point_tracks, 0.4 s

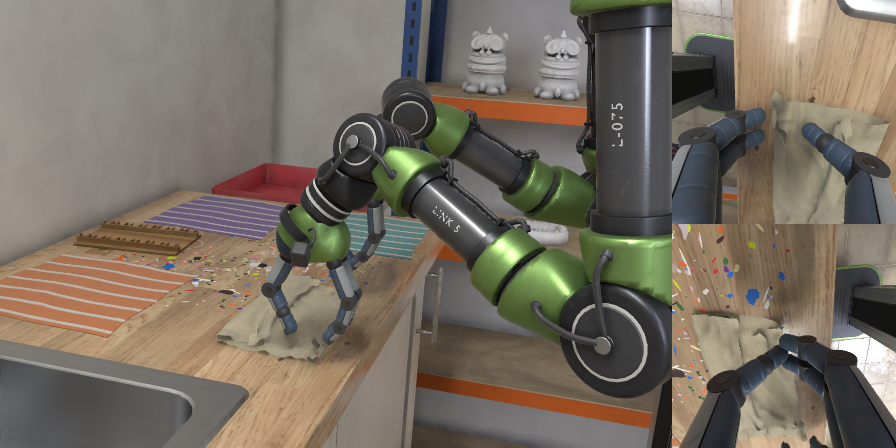R 25 49 1159, -3 97 26, 96 11 -28, 0, tips 0 -4 145, 12 4 147, -12 4 147. L -31 125 962, -3 96 26, -97 -10 24, 35, tips 0 27 145, 12 -26 147, -12 -26 147. Base. Camera 1330, 5 -96 -27
0: (355.0, 176.5, 1.128)
1: (345.3, 254.8, 1.161)
2: (358.2, 256.4, 1.156)
3: (0.000, -0.004, 0.145)
4: (0.012, 0.004, 0.147)
5: (-0.012, 0.004, 0.147)
10: (312.4, 230.5, 0.930)
11: (288.7, 321.0, 0.968)
12: (331.7, 326.8, 0.955)
13: (0.000, 0.027, 0.145)
14: (0.012, -0.026, 0.147)
15: (-0.012, -0.026, 0.147)
base: (0.000, 0.000, 0.000)

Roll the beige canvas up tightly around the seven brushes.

0: (354.8, 176.5, 1.128)
1: (345.1, 254.8, 1.161)
2: (358.1, 256.4, 1.156)
3: (0.000, -0.004, 0.144)
4: (0.012, 0.003, 0.146)
5: (-0.012, 0.003, 0.147)
10: (312.2, 247.0, 0.934)
11: (288.2, 336.4, 0.973)
12: (331.6, 342.5, 0.959)
15: (-0.012, -0.026, 0.146)
